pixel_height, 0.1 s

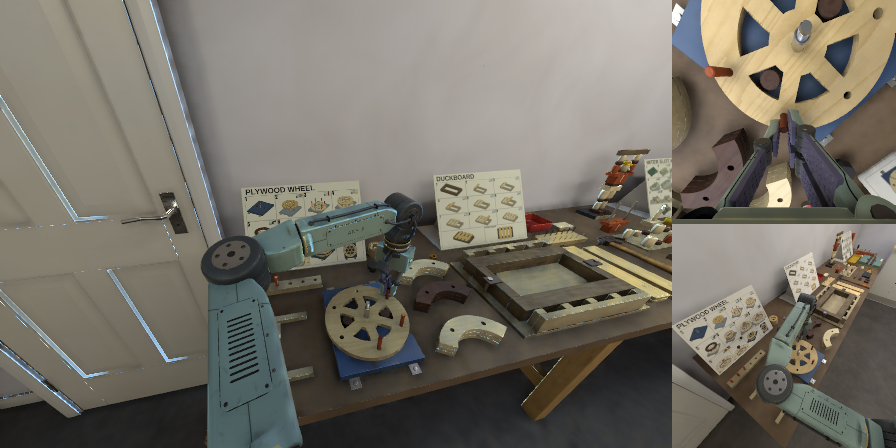R 151 472 464, 0 100 0, -79 0 61, 9. Base. Camera 535, 0 49 87, 100 0 0

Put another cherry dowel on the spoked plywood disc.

R388288062500500500512 B500500500
